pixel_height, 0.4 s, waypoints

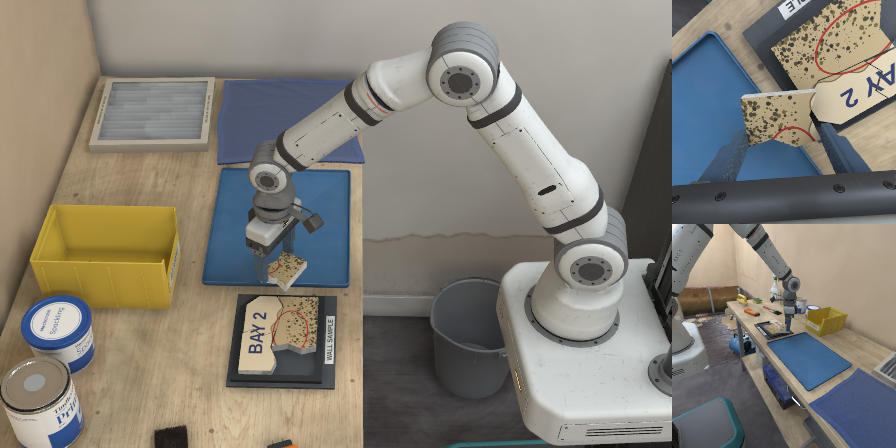R -100 1156 1137, -1 100 1, -51 0 -86, 75. Base. Camera 1237, 1 68 73, 100 -1 0

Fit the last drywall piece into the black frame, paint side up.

R287306081499582500490 B500500500
